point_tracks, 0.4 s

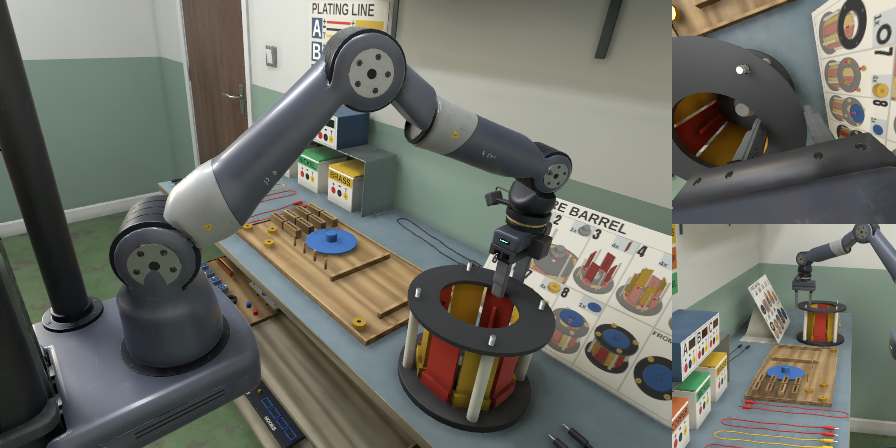R 316 110 773, -4 89 45, 78 -25 57, 54. Base. Camera 605, 4 -89 -45
0: (523.7, 224.6, 0.719)
1: (496.2, 289.8, 0.752)
2: (518.6, 276.5, 0.794)
base: (0.000, 0.000, 0.000)

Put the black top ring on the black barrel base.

0: (522.9, 224.9, 0.719)
1: (493.8, 291.1, 0.749)
2: (519.2, 276.0, 0.797)
